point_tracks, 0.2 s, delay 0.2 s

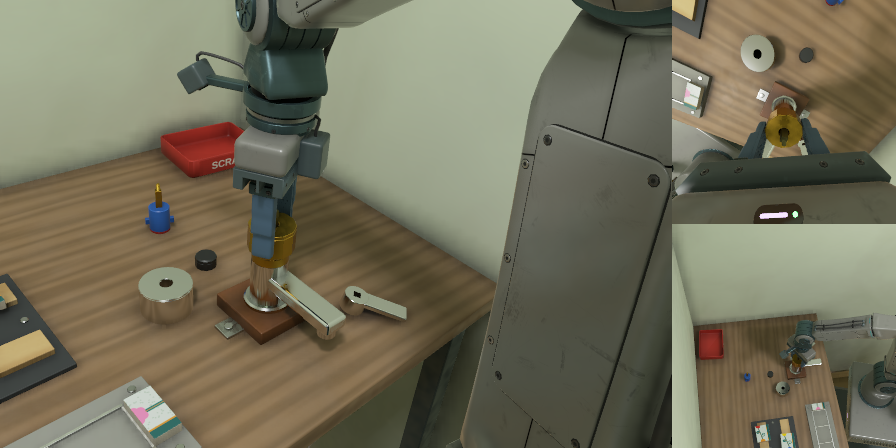R -65 6 605, -12 83 54, 24 -51 83, 48. Camera 452, 12 -83 -54
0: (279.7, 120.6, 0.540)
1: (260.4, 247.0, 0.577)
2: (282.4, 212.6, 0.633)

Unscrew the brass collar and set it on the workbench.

0: (280.0, 120.7, 0.540)
1: (286.9, 243.4, 0.588)
2: (256.7, 214.6, 0.624)
